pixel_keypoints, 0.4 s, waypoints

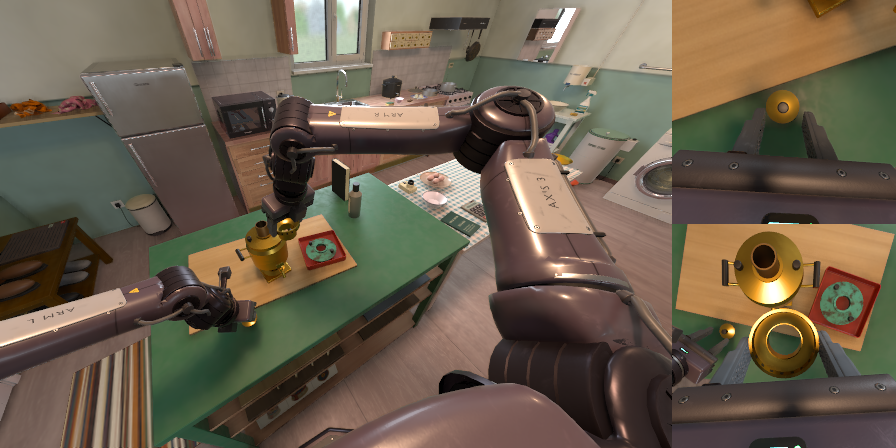R -128 1 578, -24 53 81, 72 -46 52, 70. L -261 259 635, -2 45 90, 100 -3 4, 40. Base. Camera 682, 0 -74 -67

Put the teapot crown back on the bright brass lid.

R421436602410489592435470579 L390628501 B500500500
